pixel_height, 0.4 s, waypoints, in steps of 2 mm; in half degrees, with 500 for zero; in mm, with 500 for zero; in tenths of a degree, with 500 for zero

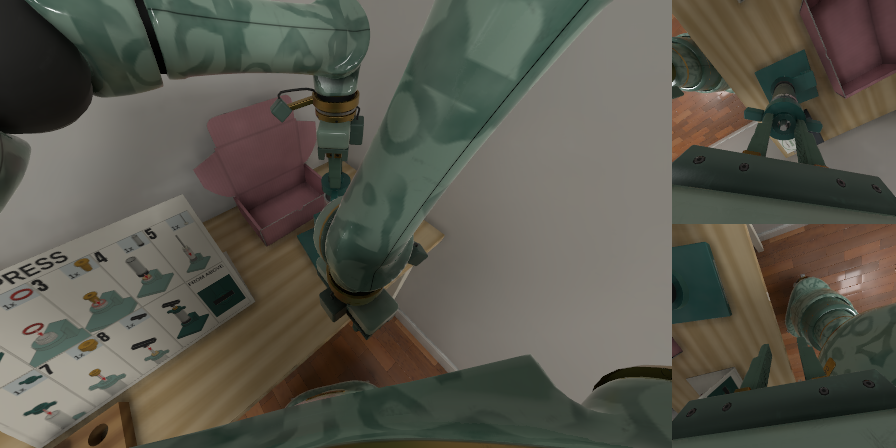R 23 381 117, 0 100 -1, 59 -1 -80, 36. L 0 288 353, 0 100 -1, 9 1 100, 31. Base. Camera 1369, 0 78 62, 100 0 0

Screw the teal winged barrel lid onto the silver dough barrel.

L335185527500500500490 B500500500
